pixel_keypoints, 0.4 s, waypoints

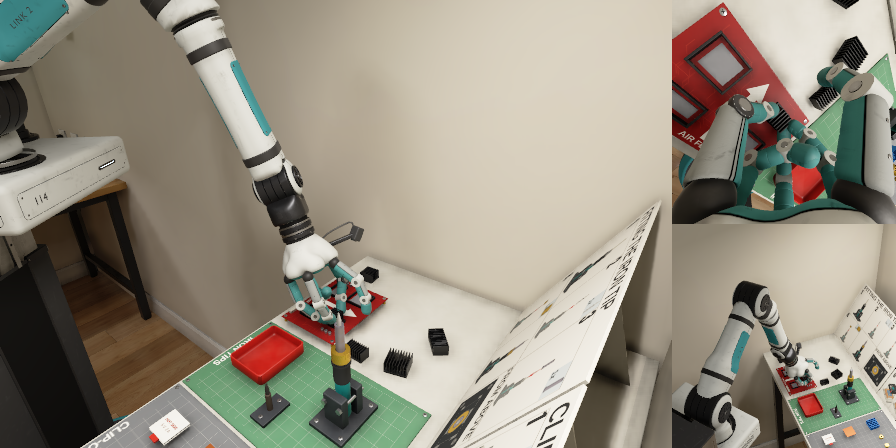R -8 162 756, 37 92 13, -64 35 -68, 16, tips 0 -23 146, 66 -21 147, 7 10 146, -7 10 146, 20 7 93. Base. Camera 1324, -5 -90 -42

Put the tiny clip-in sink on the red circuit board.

R470543502498628496491637509t500509496i500500500m496493496r504495497l500500500
